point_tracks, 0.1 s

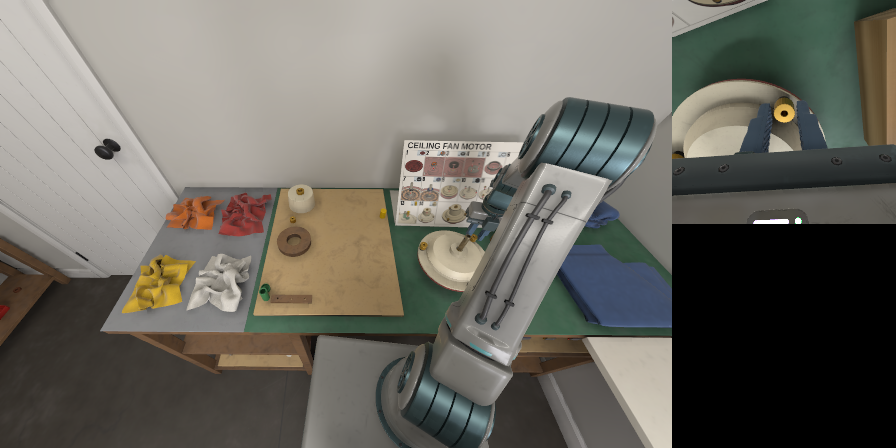R 442 36 787, 0 64 77, 97 19 -16, 26. Base. Camera 717, 0 -64 -77
0: (492.2, 208.4, 0.695)
1: (466.3, 232.8, 0.791)
2: (481.4, 235.7, 0.783)
base: (0.000, 0.000, 0.000)

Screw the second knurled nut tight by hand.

0: (492.2, 208.4, 0.695)
1: (470.5, 233.6, 0.789)
2: (477.1, 234.8, 0.785)
